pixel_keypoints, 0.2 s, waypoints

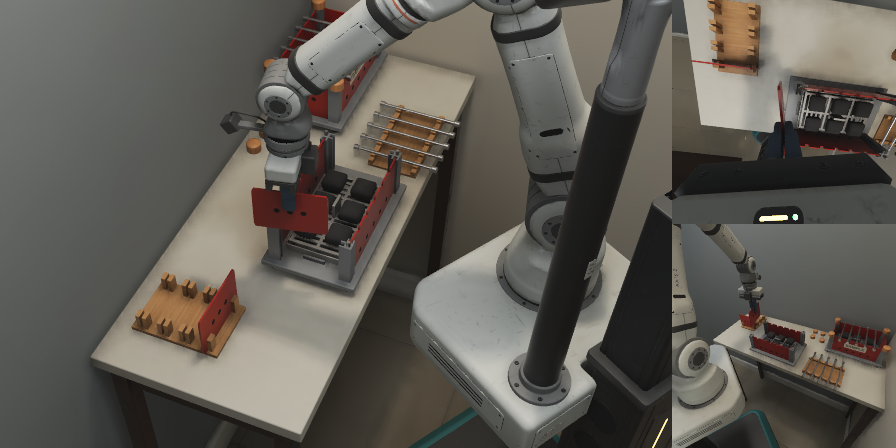R -73 -37 1483, 0 68 73, 17 -72 67, 3. Base. Camera 1271, 0 -68 -73

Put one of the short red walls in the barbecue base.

R464374505464464507468452504 B499500500
